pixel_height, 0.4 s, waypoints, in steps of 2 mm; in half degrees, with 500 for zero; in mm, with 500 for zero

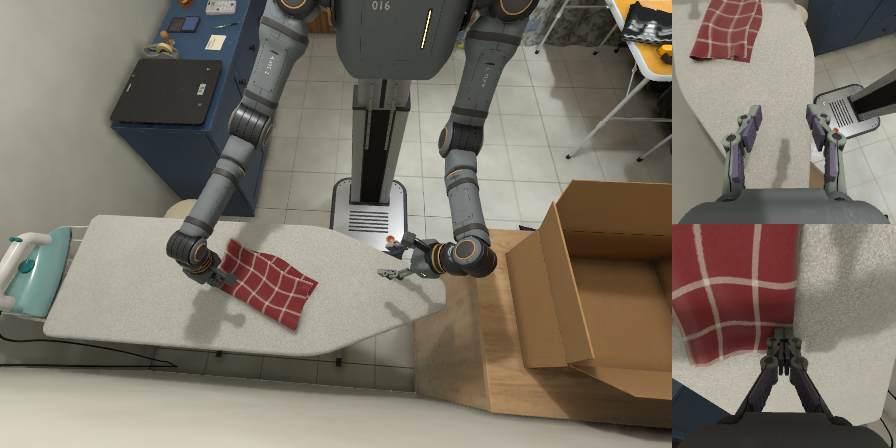R -369 864 240, -9 99 -6, -46 -10 -88, 0. L 108 764 262, -63 74 24, 35 0 93, 60. Camera 1763, -3 90 43, 100 3 0

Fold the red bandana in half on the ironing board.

R204280449497503503501 L387259500
